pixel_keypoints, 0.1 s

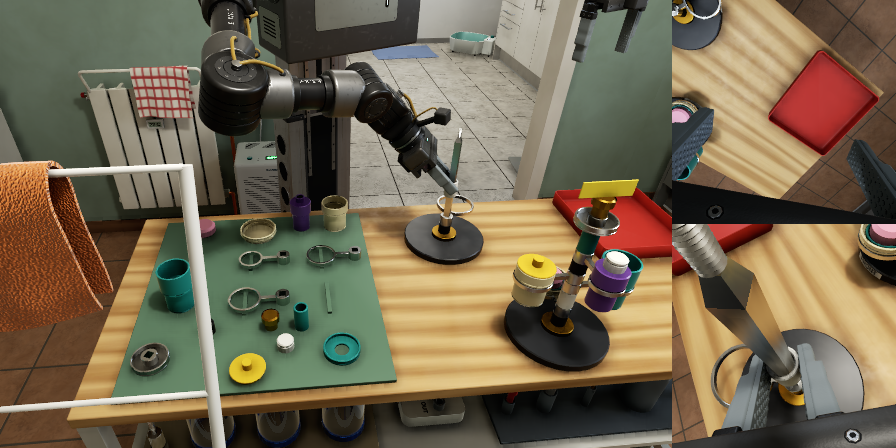R 232 -81 978, 69 66 30, -19 57 -80, 23. L 488 -320 887, 0 81 58, 87 -28 39, 110. Base. Camera 647, 0 -81 -58

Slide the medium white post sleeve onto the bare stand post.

R573399520611455509611463529 L785137500 B500500500
